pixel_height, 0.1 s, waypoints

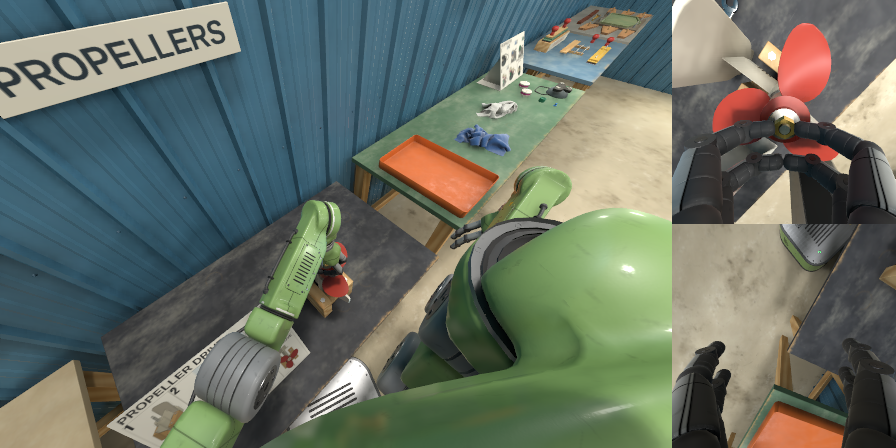R 428 598 349, 0 100 0, -95 0 32, 126, tips 18 -74 147, 18 74 147, -18 74 147, -18 -74 147. L -35 658 309, 0 100 0, 98 0 -19, 17, tips 19 17 131, 18 -16 131, -18 -8 127, -18 7 127. Base. Camera 935, 0 81 59, 100 0 0

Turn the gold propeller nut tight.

R479247338 L327267277500449500508t500505500i500495500m500492501r500508501 B500500500
